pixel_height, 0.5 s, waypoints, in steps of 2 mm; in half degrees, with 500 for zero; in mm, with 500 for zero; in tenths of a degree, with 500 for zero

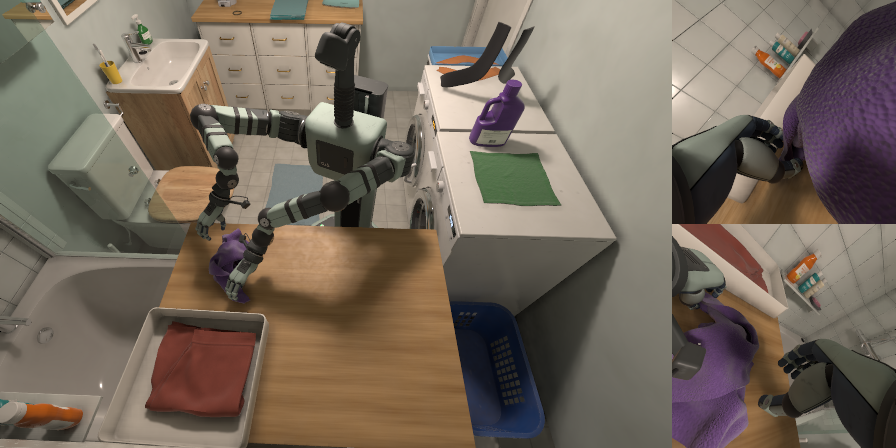R -413 891 605, -8 99 -7, -66 -10 -74, 44, tips 13 11 104, 17 68 105, 4 68 105, -11 68 102. L -328 981 436, -19 92 -33, 47 39 79, 31, tips 15 -27 104, 18 -71 105, 3 -71 105, -11 -71 102. Base. Camera 1821, 0 81 58, 100 0 0

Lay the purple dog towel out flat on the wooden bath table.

R215231465500500500499t500500500i500500500m500500500r500500500 L236288423500500500501t500500500i500500500m500501500r500500500 B500500500
